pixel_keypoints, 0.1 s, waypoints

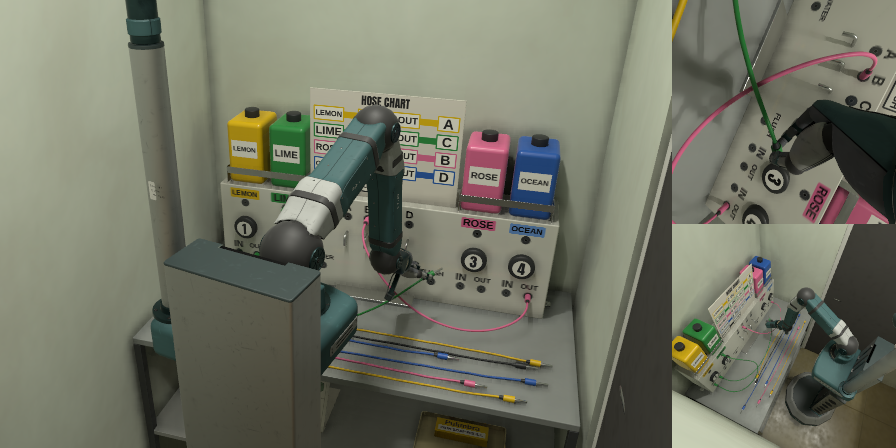R 243 137 1749, 83 34 45, -36 -28 89, 2, tips 15 34 124, 16 58 125, 7 45 63. Base. Camera 1072, 1 -89 -45

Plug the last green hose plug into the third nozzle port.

R544532491581549495578549491t502523491i504479490m500500500 B500500499
